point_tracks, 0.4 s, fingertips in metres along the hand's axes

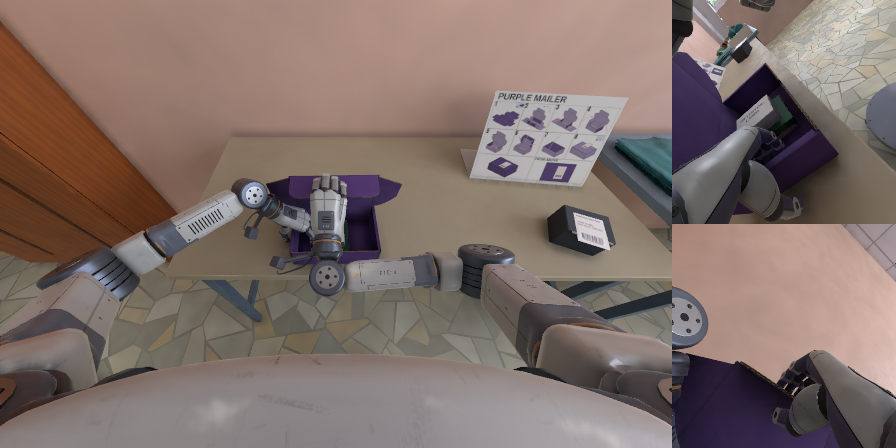R -34 -84 554, -1 -55 84, 1 -84 -55, 22, tips 15 29 124, 21 66 126, 3 66 126, -13 65 121, -28 67 109. L -116 49 709, -3 57 82, -100 -1 -3, 60, tips 15 -10 125, 22 -84 125, 3 -85 125, -12 -84 122, -27 -86 109. Base. Head 0 54. Camera 1402, 0 -59 -81
0: (318.5, 214.0, 0.453)
1: (321.4, 196.7, 0.565)
2: (320.9, 180.9, 0.542)
3 thumb: (0.015, 0.029, 0.124)
4 index: (0.021, 0.066, 0.126)
5 middle: (0.003, 0.066, 0.126)
6 ring: (-0.013, 0.065, 0.121)
7 little: (-0.028, 0.067, 0.109)
10: (293.7, 215.7, 0.610)
11: (285.5, 238.4, 0.707)
12: (310.8, 238.7, 0.710)
13 thumb: (0.015, -0.010, 0.125)
14 index: (0.022, -0.084, 0.125)
15 middle: (0.003, -0.085, 0.125)
16 ring: (-0.012, -0.084, 0.122)
17 little: (-0.027, -0.086, 0.109)
base: (0.000, 0.000, 0.000)
head: (0.000, 0.948)

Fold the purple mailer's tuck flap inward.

0: (318.2, 206.1, 0.461)
1: (321.4, 200.5, 0.580)
2: (321.1, 186.2, 0.567)
4 index: (0.021, 0.061, 0.124)
5 middle: (0.004, 0.062, 0.124)
6 ring: (-0.013, 0.063, 0.121)
7 little: (-0.028, 0.066, 0.109)
10: (294.1, 217.4, 0.617)
11: (285.0, 239.7, 0.712)
12: (310.3, 240.4, 0.716)
13 thumb: (0.015, -0.009, 0.125)
14 index: (0.022, -0.083, 0.126)
15 middle: (0.004, -0.086, 0.126)
head: (-0.003, 0.947)
